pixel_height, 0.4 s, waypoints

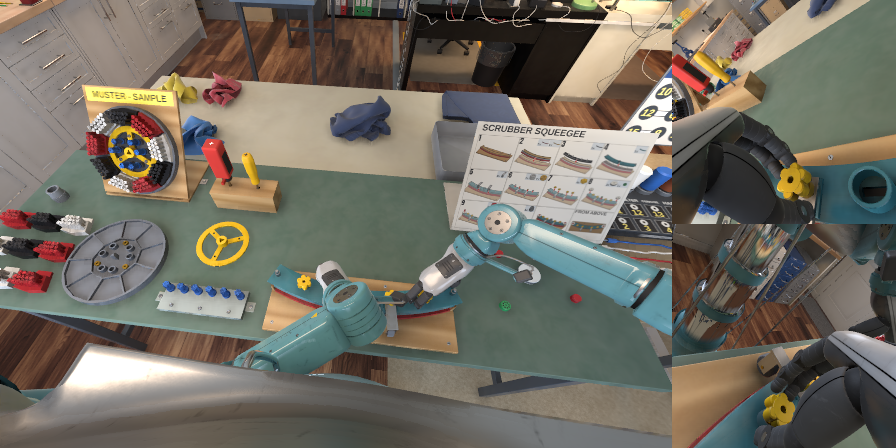R 200 592 222, -4 100 -1, -91 -4 -42, 35, tips 15 21 124, 24 71 126, 7 72 126. L -5 592 232, -1 100 3, 45 3 -89, 34, tips 16 -22 125, 24 -71 125, 6 -71 125. Base. Camera 682, 0 82 58, 100 0 0

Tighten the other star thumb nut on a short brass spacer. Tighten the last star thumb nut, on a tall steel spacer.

R427296090499493499471t502521496i499488498m499488497 L332293090500492501471t501478494i499512498m500511497 B500500500
